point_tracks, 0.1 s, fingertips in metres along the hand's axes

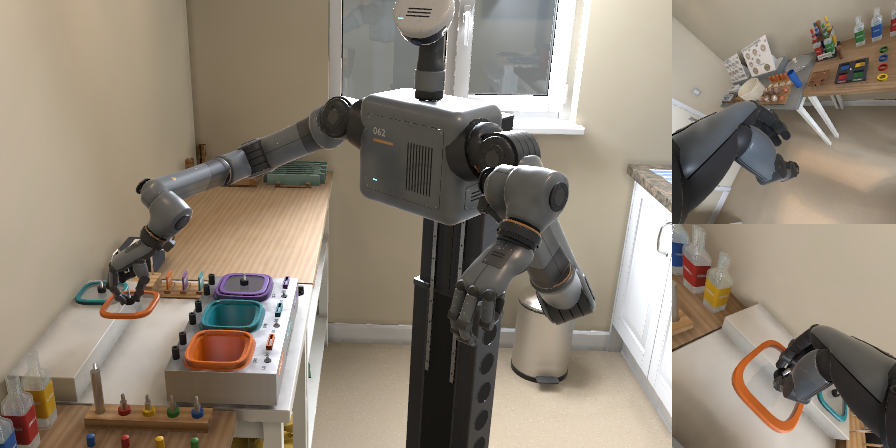R -469 166 1614, -2 93 36, -99 4 -15, 12, tips 16 34 122, 25 62 124, 6 63 124, -14 42 56. L 210 155 1058, -1 93 37, 72 -25 65, 36, tips 17 -20 124, 26 -73 124, 6 -73 124, -13 -40 67. Base. Camera 1767, 1 -93 -36
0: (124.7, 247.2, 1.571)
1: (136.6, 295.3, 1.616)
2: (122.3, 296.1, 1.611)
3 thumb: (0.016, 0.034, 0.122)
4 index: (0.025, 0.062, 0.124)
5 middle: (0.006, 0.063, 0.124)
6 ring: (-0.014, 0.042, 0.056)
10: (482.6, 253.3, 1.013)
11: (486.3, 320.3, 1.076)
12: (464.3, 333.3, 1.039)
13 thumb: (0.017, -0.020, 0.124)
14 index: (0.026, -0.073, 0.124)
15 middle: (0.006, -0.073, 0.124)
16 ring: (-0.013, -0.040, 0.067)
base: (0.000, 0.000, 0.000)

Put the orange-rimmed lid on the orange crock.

0: (143.1, 249.2, 1.545)
1: (152.2, 298.2, 1.590)
2: (143.1, 298.8, 1.587)
3 thumb: (0.022, 0.065, 0.108)
4 index: (0.023, 0.044, 0.117)
5 middle: (0.006, 0.044, 0.115)
6 ring: (-0.013, 0.042, 0.057)
10: (483.1, 253.3, 1.013)
11: (486.8, 320.2, 1.076)
12: (464.7, 333.3, 1.039)
13 thumb: (0.016, -0.021, 0.124)
15 middle: (0.006, -0.074, 0.124)
